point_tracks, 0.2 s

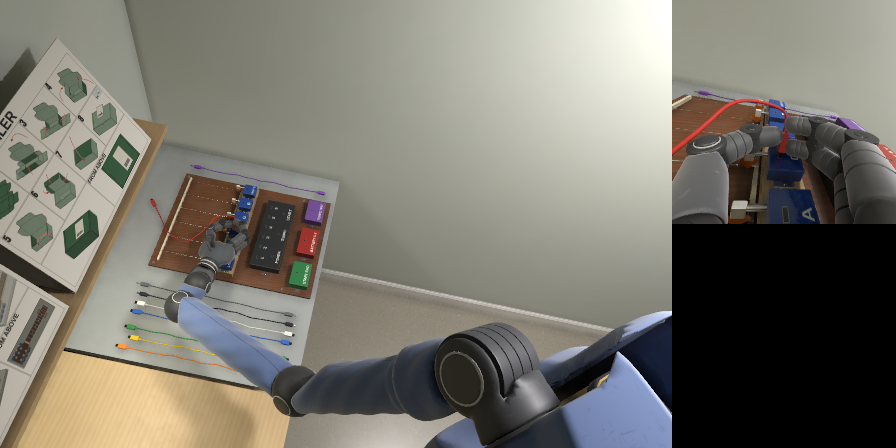R -327 -3 1733, 29 -68 67, 96 20 -22, 1, tips 0 -13 160, 15 10 161, -15 11 162. Base. Camera 1557, 12 -54 -83
0: (217.7, 248.6, 1.653)
1: (231.1, 221.6, 1.736)
2: (237.0, 222.9, 1.731)
3: (0.000, -0.013, 0.160)
4: (0.015, 0.010, 0.161)
5: (-0.015, 0.011, 0.162)
base: (0.000, 0.000, 0.000)

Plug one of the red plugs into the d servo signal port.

0: (217.7, 249.3, 1.655)
1: (231.2, 222.3, 1.737)
2: (236.8, 223.5, 1.733)
3: (0.000, -0.004, 0.154)
4: (0.015, 0.003, 0.157)
5: (-0.015, 0.001, 0.157)
